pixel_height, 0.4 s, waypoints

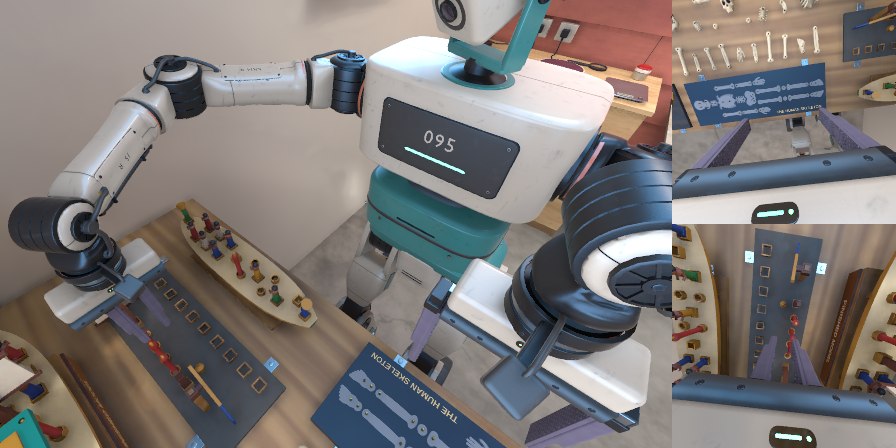R -304 526 250, 2 100 1, -64 2 -77, 27. L 163 378 112, 0 100 0, -78 0 63, 128. Base. Camera 644, 2 72 69, 100 -3 0

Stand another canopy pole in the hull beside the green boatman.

R147339093498500502500 L472387266500500500500 B500500500
